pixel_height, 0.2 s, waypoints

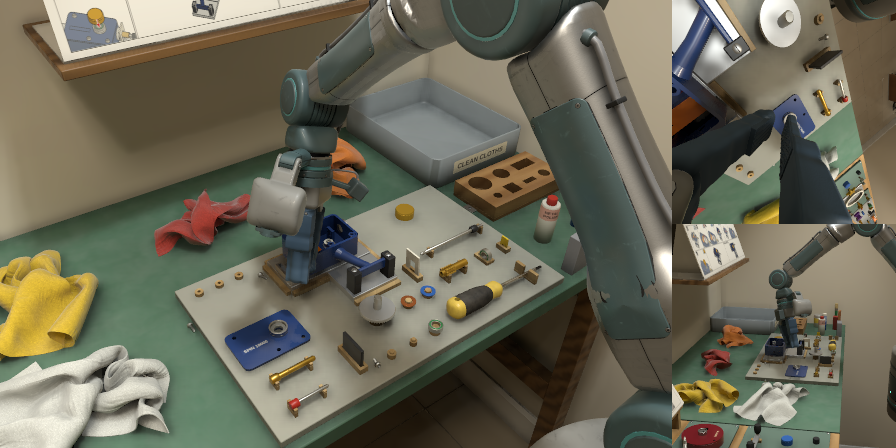R -51 598 671, -10 92 -38, -24 -39 -89, 13. Base. Camera 695, 0 60 80, 100 0 0

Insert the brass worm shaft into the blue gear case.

R295301082498465500500 B500500500
